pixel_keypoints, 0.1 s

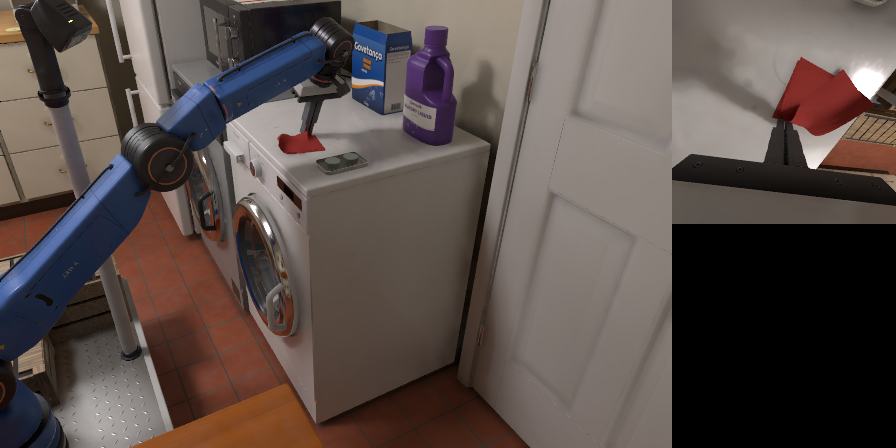R -82 -259 1433, -26 64 72, -84 22 -50, 3. Camera 664, 0 -85 -53

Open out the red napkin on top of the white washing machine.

R479306502475359503464362499
